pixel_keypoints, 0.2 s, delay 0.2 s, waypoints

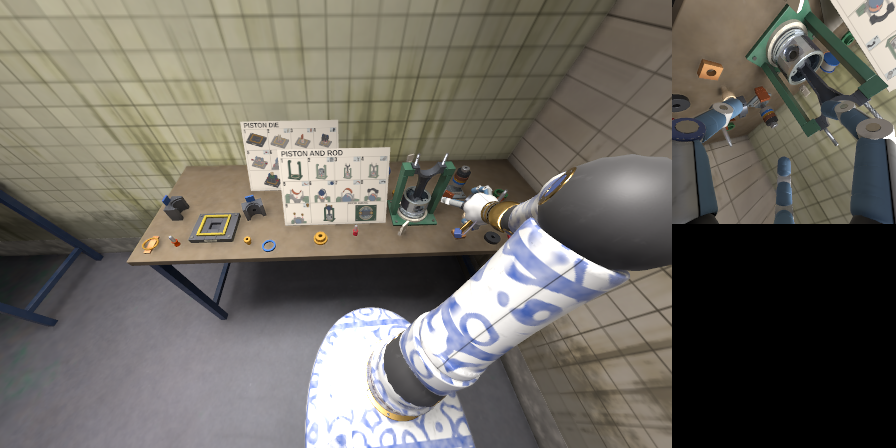R 404 -65 720, 3 -24 97, -31 -93 -22, 97, tips 0 -60 147, 47 27 147, -47 27 147. Base. Camera 752, 0 -63 -77

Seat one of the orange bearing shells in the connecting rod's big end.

R647478500626489497620446502t500508500i491494500m510494500 B500500501
